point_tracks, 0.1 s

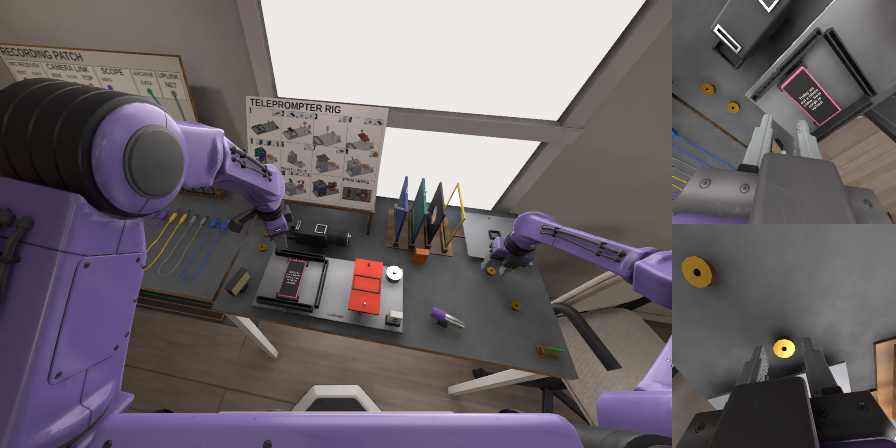R 501 140 779, 0 62 78, -94 -26 21, 44. L -159 47 692, -1 63 78, 43 71 -56, 29. Base. Head 0 52. Camera 1528, 0 -62 -78
0: (514.4, 246.3, 0.685)
1: (503.8, 270.1, 0.773)
2: (482.1, 264.2, 0.786)
10: (270.2, 211.4, 0.598)
11: (281.3, 246.3, 0.678)
12: (276.1, 233.4, 0.705)
base: (0.000, 0.000, 0.000)
head: (0.000, 0.899)

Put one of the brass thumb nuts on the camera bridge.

0: (512.1, 248.6, 0.695)
1: (501.8, 271.5, 0.783)
2: (480.5, 266.3, 0.794)
10: (270.2, 211.4, 0.598)
11: (281.3, 246.3, 0.678)
12: (276.2, 233.4, 0.706)
